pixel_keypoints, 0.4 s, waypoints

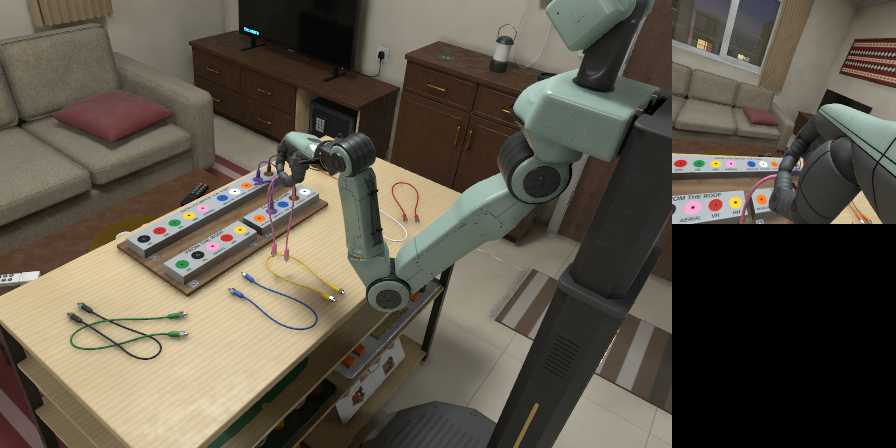R -127 -113 1239, -49 54 68, -25 -84 49, 0, tips 23 45 129, 25 61 131, 8 54 76, -13 51 68. Base. Camera 931, 9 -81 -58

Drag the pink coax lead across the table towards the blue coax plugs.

R398400443379462441377452440t500506497i501494496m500500500r500499500 B500500500
